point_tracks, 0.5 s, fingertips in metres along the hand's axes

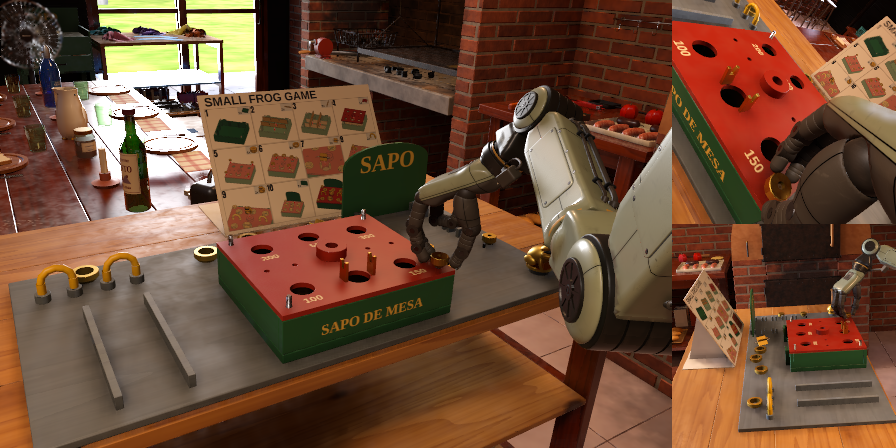R 165 47 940, -2 92 40, -83 -24 51, 30, tips 19 32 149, 31 80 150, 8 80 150, -13 48 80. Base. Camera 522, 3 -92 -39
0: (447.4, 180.5, 0.892)
1: (454.7, 257.0, 0.927)
2: (425.7, 248.6, 0.953)
3 thumb: (0.019, 0.032, 0.149)
4 index: (0.031, 0.080, 0.150)
5 middle: (0.008, 0.080, 0.150)
6 ring: (-0.013, 0.048, 0.080)
base: (0.000, 0.000, 0.000)

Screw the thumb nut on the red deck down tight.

0: (447.1, 179.9, 0.892)
1: (454.2, 251.7, 0.944)
2: (424.0, 253.1, 0.936)
5 middle: (0.009, 0.080, 0.150)
6 ring: (-0.013, 0.048, 0.079)
